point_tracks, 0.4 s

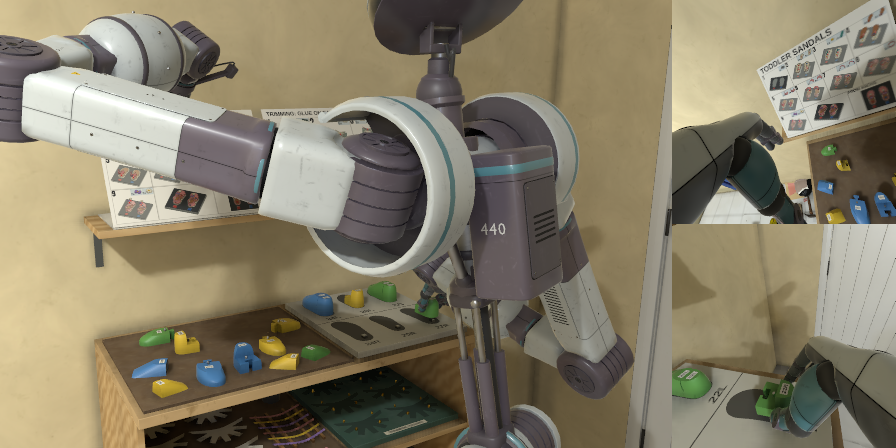R 272 229 1819, -28 70 66, 87 -10 48, 23, tips 22 28 153, 22 86 155, 9 56 78. L -349 -132 1354, 0 98 22, 77 14 -63, 119, tips 22 14 152, 30 -130 154, 6 -130 154. Camera 688, 0 -98 -22
0: (448.3, 276.9, 1.740)
1: (425.3, 305.4, 1.809)
2: (437.3, 302.9, 1.829)
3: (0.022, 0.028, 0.153)
4: (0.022, 0.086, 0.155)
5: (0.009, 0.056, 0.078)
10: (165.6, 102.0, 1.327)
11: (189.5, 163.0, 1.310)
12: (149.4, 157.6, 1.397)
13: (0.022, 0.014, 0.152)
14: (0.030, -0.130, 0.154)
15: (0.006, -0.130, 0.154)

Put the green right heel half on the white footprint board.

0: (448.5, 279.5, 1.741)
1: (428.2, 307.6, 1.814)
2: (435.8, 305.8, 1.827)
3: (0.025, 0.053, 0.147)
4: (0.025, 0.062, 0.148)
10: (165.7, 102.0, 1.327)
11: (189.6, 162.9, 1.310)
12: (149.5, 157.6, 1.397)
